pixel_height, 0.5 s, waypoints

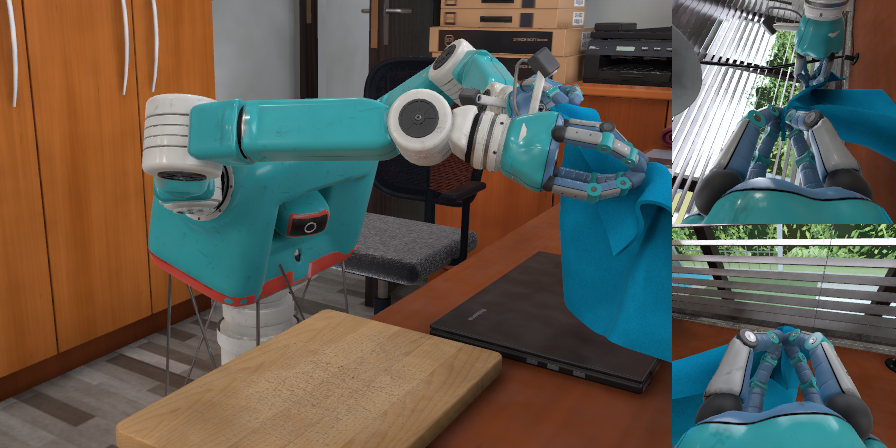R 292 148 731, 93 14 -33, -32 71 -63, 3, tips 0 -10 122, 5 0 121, 0 7 121, -9 0 122. L 273 109 912, 11 -14 -98, -81 57 -17, 0, tips 0 5 123, 6 0 123, 0 -8 125, -7 0 126. Camera 399, 0 27 96, 100 0 0

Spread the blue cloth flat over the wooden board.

R633170250500501500497t500530474i464500459m500462459r540500457 L563105291500500500500t500466469i459500452m500544448r547500445
